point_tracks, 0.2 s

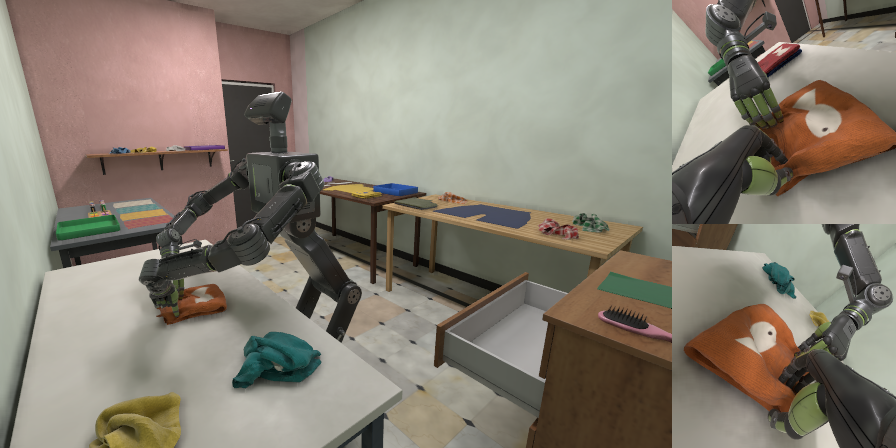R -578 259 1195, -1 99 10, 53 10 -84, 39, tips 15 20 124, 21 73 125, 4 74 125, -13 73 122, -28 76 109. L -525 292 1075, 13 93 33, 52 22 -83, 0, tips 15 -45 123, 15 -63 125, 7 -45 63, -10 -43 56, -22 -42 51. Base. Camera 1370, -2 -96 -27
0: (175.7, 261.6, 1.183)
1: (175.9, 291.6, 1.220)
2: (177.9, 296.1, 1.170)
3: (0.015, 0.020, 0.124)
4: (0.021, 0.073, 0.125)
5: (0.004, 0.074, 0.125)
6: (-0.013, 0.073, 0.122)
7: (-0.028, 0.076, 0.109)
10: (164.3, 279.9, 1.035)
11: (175.8, 313.2, 1.067)
12: (175.1, 310.5, 1.083)
13: (0.015, -0.045, 0.123)
14: (0.015, -0.063, 0.125)
15: (0.007, -0.045, 0.063)
16: (-0.010, -0.043, 0.056)
17: (-0.022, -0.042, 0.051)
base: (0.000, 0.000, 0.000)

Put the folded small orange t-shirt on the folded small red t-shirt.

0: (176.2, 264.5, 1.186)
1: (176.4, 294.4, 1.223)
2: (178.4, 299.0, 1.173)
4: (0.021, 0.074, 0.125)
10: (164.3, 280.0, 1.035)
11: (175.8, 313.3, 1.067)
12: (175.1, 310.6, 1.083)
13: (0.020, -0.079, 0.103)
14: (0.023, -0.027, 0.106)
16: (-0.010, -0.044, 0.056)
17: (-0.021, -0.041, 0.051)
